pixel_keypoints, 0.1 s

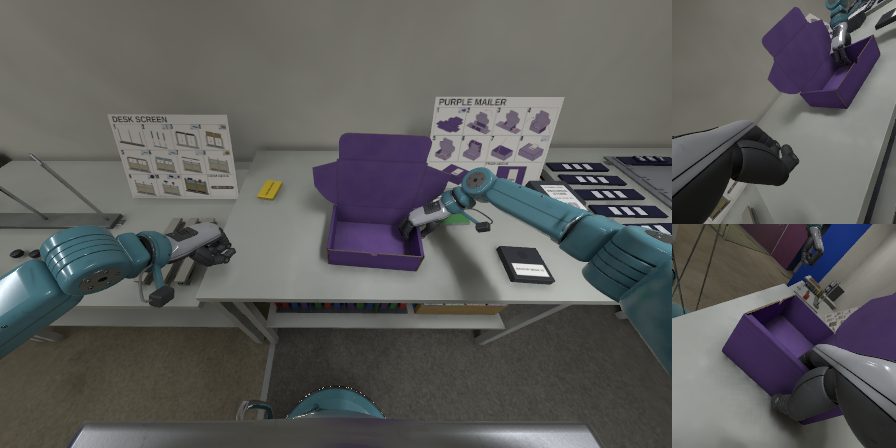R 234 40 666, 0 65 76, -100 -7 6, 8, tips 16 42 123, 21 66 125, 4 66 125. L -251 75 499, 6 54 84, -41 78 -47, 0, tips 34 -64 102, 21 -42 64, 5 -40 64. Base. Head 0 50. Camera 559, 0 -64 -77

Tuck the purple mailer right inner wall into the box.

R590476498584519497571517498t500491500i500506500m500506500 L355507500t500499499i500500500m500500500 E501500
